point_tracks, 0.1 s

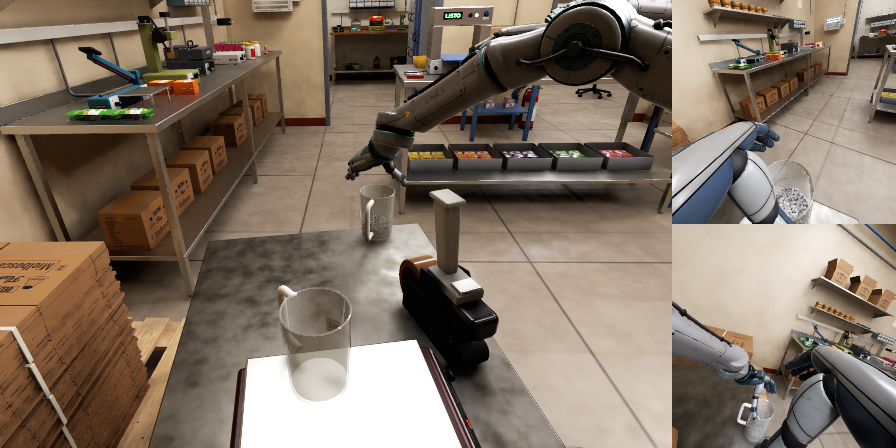R 304 -285 788, -44 85 28, -82 -51 26, 93, tips 15 -10 122, 21 103 119, 4 105 123, -13 105 119, -28 101 98. L 109 -116 973, 35 56 75, 76 30 -58, 93, tips 15 20 117, 21 -112 113, 4 -114 118, -12 -115 114, -28 -110 92. Camera 1265, -2 -88 -48
0: (523.6, 18.5, 0.754)
1: (515.5, 91.1, 0.773)
2: (462.9, 67.2, 0.802)
3: (0.015, -0.010, 0.122)
4: (0.021, 0.103, 0.119)
5: (0.004, 0.105, 0.123)
6: (-0.013, 0.105, 0.119)
7: (-0.028, 0.101, 0.098)
10: (365.0, 140.8, 0.883)
11: (399.3, 181.3, 0.941)
12: (361.1, 170.5, 1.006)
13: (0.015, 0.020, 0.117)
14: (0.021, -0.112, 0.113)
15: (0.004, -0.114, 0.118)
16: (-0.012, -0.115, 0.114)
17: (-0.028, -0.110, 0.092)

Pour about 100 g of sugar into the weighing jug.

0: (523.5, 18.6, 0.754)
1: (515.5, 91.1, 0.773)
2: (462.8, 67.3, 0.802)
10: (364.0, 150.7, 0.894)
11: (397.9, 190.1, 0.952)
12: (360.3, 178.9, 1.018)
16: (-0.012, -0.114, 0.114)
17: (-0.029, -0.111, 0.092)
